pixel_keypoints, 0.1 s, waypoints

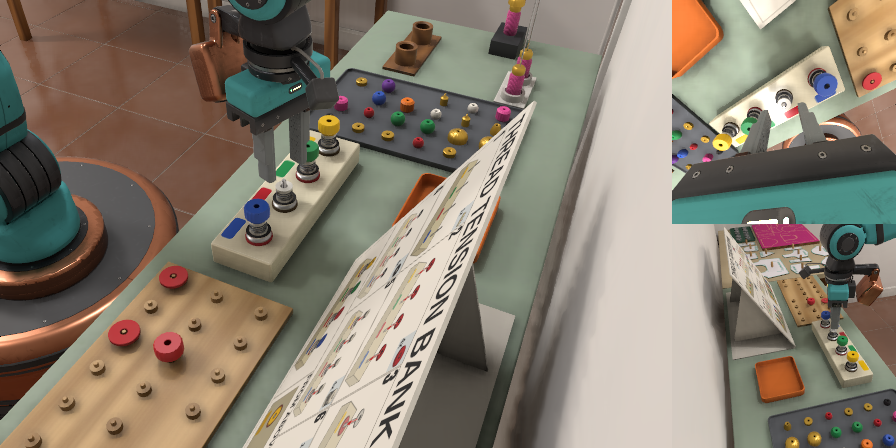R -62 -73 719, -2 73 68, -69 48 -54, 39. Camera 536, 2 -73 -68

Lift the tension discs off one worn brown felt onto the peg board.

R442297525
